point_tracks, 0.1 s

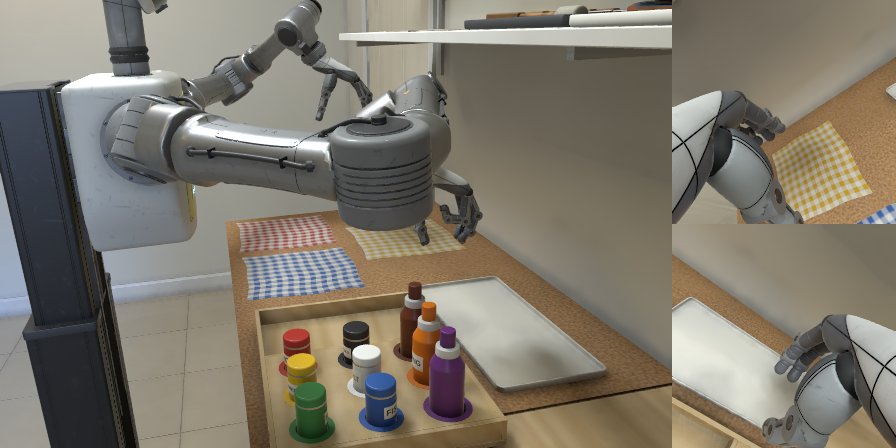R 186 19 1011, 4 95 32, 98 -10 17, 49, tips 13 18 134, 26 83 135, 7 84 135, -11 44 71. L 19 -270 1425, 4 95 31, -97 12 -23, 104, tips 9 10 133, 25 -112 135, 7 -113 135, -11 -113 131. Base. Camera 568, -4 -95 -32
0: (442.7, 167.0, 0.973)
1: (422.5, 236.0, 1.006)
2: (459.9, 232.0, 1.017)
3: (0.013, 0.018, 0.134)
4: (0.026, 0.083, 0.135)
5: (0.007, 0.084, 0.135)
6: (-0.011, 0.044, 0.071)
10: (341.1, 63.0, 1.387)
11: (318.5, 115.3, 1.411)
12: (366.8, 111.6, 1.439)
13: (0.009, 0.010, 0.133)
14: (0.025, -0.112, 0.135)
15: (0.007, -0.113, 0.135)
16: (-0.011, -0.113, 0.131)
base: (0.000, 0.000, 0.000)

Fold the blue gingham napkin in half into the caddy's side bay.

0: (443.6, 167.6, 0.972)
1: (423.2, 236.7, 1.005)
2: (460.8, 232.6, 1.016)
3: (0.014, 0.019, 0.134)
5: (0.007, 0.083, 0.135)
10: (341.7, 63.0, 1.386)
11: (319.1, 115.4, 1.410)
12: (367.4, 111.6, 1.438)
base: (-0.005, 0.005, 0.000)
